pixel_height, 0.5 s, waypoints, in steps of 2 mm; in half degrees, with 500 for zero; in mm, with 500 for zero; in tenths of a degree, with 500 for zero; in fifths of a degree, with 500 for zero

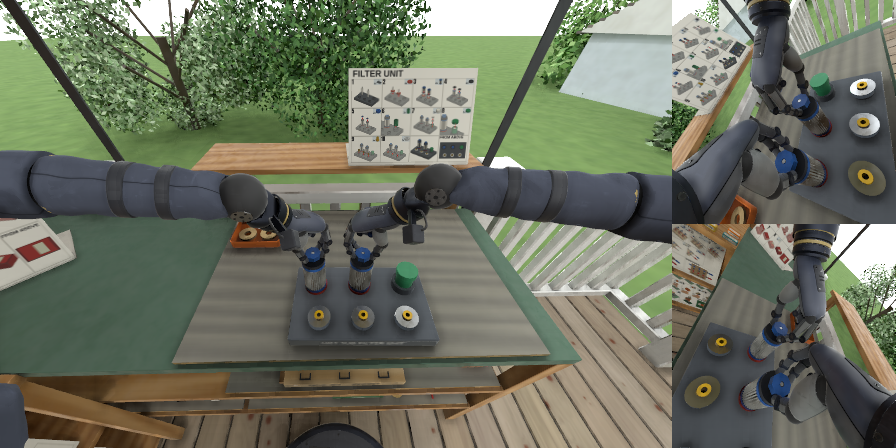R 64 394 338, 0 100 0, -92 0 39, 24, tips 14 27 124, 26 68 125, 3 64 124, -10 40 59, -21 40 54. L -53 395 335, 0 100 -1, -77 -1 -64, 24, tips 15 -27 124, 26 -66 125, 4 -67 125, -10 -40 59, -21 -40 54. Base. Head 3 42. Camera 1410, 0 67 74, 100 0 0

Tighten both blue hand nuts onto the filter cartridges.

R362252509500583500485t507544478i495476491m503482491r500501498l500501497 L312253508500584499486t506459480i495521492m502521491r500499497l500499498 B500500500
